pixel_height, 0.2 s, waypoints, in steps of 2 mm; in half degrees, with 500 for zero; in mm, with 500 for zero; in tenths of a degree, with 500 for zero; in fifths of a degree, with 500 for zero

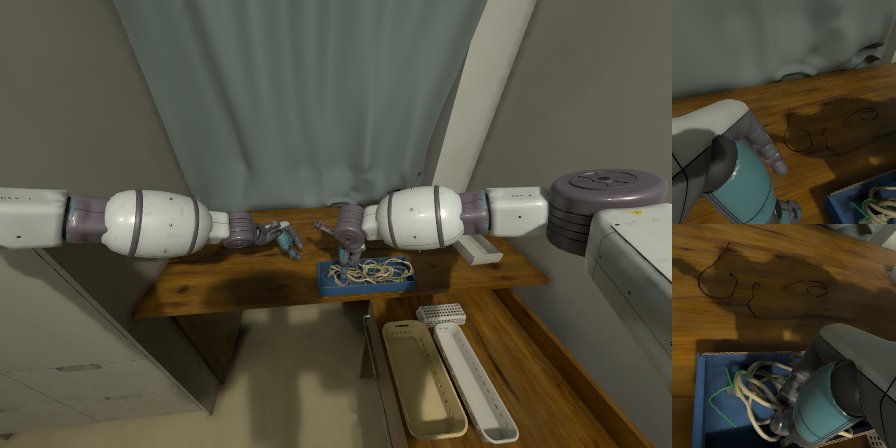R 35 591 536, -18 95 -23, 46 29 84, 0, tips 22 46 154, 27 64 155, 9 56 79. L -137 548 604, 50 86 1, 1 0 -100, 18, tips 21 -31 153, 22 -86 155, 8 -54 93. Base. Head 0 36. Camera 751, 0 58 81, 100 0 0

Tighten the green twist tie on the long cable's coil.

R346268086500500506500t501516494i502485494m500500500 L297249101500500500501t501500501i500500500m500500500 B500500500
